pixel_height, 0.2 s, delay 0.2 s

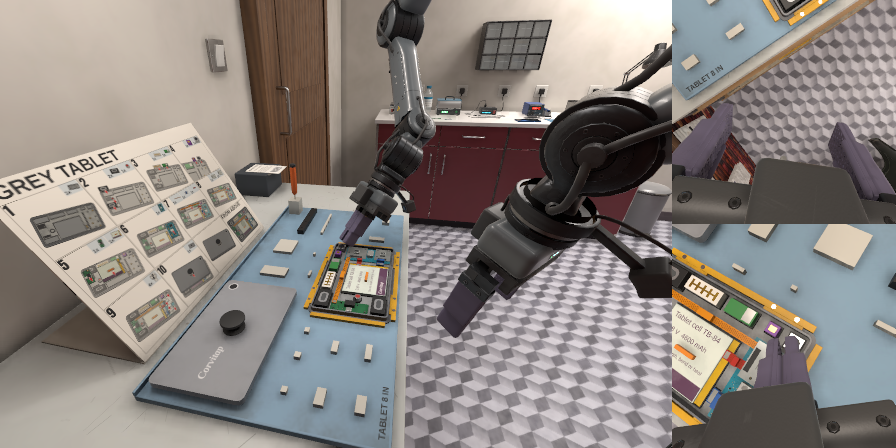R 24 351 596, -55 78 -29, -47 0 88, 5. L 167 257 285, -16 96 23, 82 0 58, 94. Base. Camera 395, -1 47 88, 100 1 0

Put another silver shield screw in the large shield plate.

R348238043498500503502 L479301138 B500500500
